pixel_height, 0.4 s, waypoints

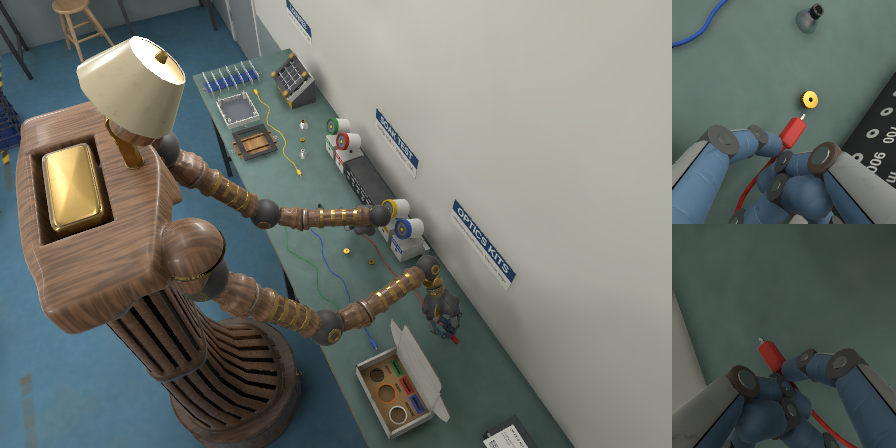R 380 1618 709, 34 81 -48, -46 59 67, 0, tips 0 19 149, 11 0 175, 0 -24 110, -10 0 174. L 52 1620 1205, -30 81 50, -43 -58 69, 0, tips 0 -18 152, 13 -3 176, 0 23 110, -8 -4 174. Base. Camera 1688, -1 80 59, 100 2 0

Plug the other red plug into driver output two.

R433316132500479501500t500505494i492500495m500498503r508500495 L346208131499524500500t500494492i488500493m500502503r513500492 B500500500
